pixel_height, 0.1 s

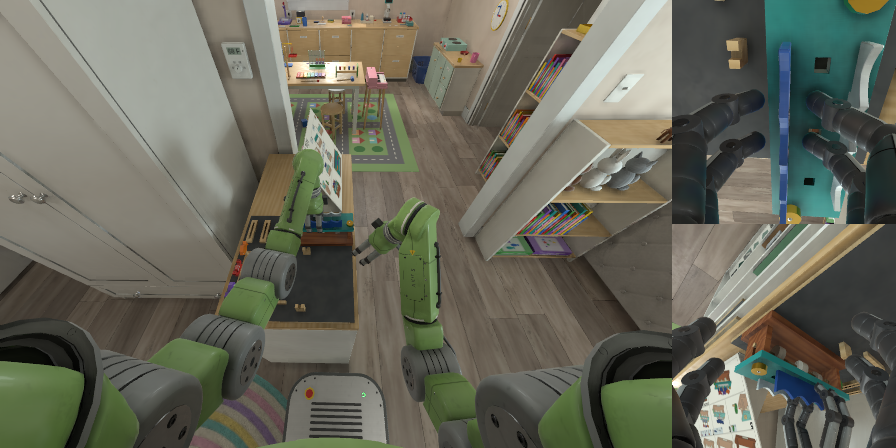R 105 591 383, -24 91 35, -71 8 -70, 100, tips 18 -58 147, 18 58 147, -18 58 147, -18 -58 147. L -78 633 499, 1 100 -5, 1 5 100, 30, tips 18 23 147, 18 -22 147, -18 -23 147, -18 23 147. Base. Camera 753, -1 78 62, 100 1 0

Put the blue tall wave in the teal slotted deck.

R370244162500500500501t500500500i500501500m500500500r500500500 L314221135500500500501t500502500i500501500m500501500r500499499 B500500500
